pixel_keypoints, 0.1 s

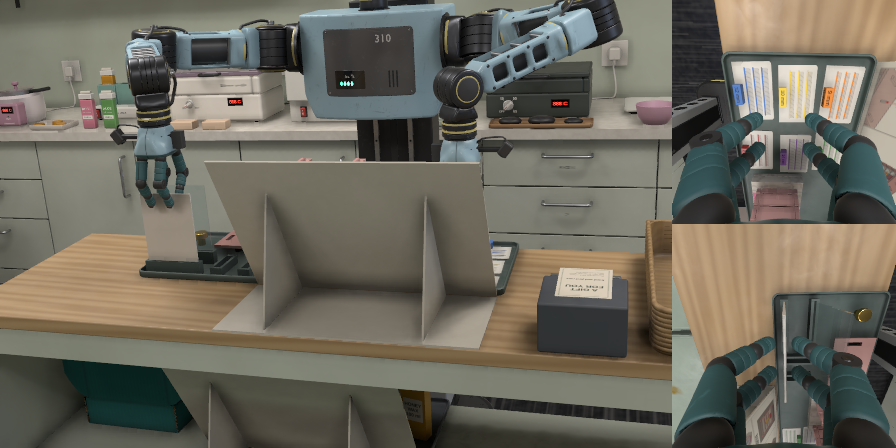R -312 -49 1576, 7 95 30, 31 -30 90, 16, tips 19 -16 131, 19 16 131, -19 16 131, -19 -16 131. L 223 -23 1536, 7 95 30, -29 31 -90, 43, tips 19 29 131, 19 -30 131, -19 -29 131, -19 30 131. Base. Camera 555, -7 -95 -30

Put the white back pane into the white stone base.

R321362500325462502333456498t500505500i500494500m500495500r500506500 L622381500621488498627471501t500500500i500500500r500500500 B500500500
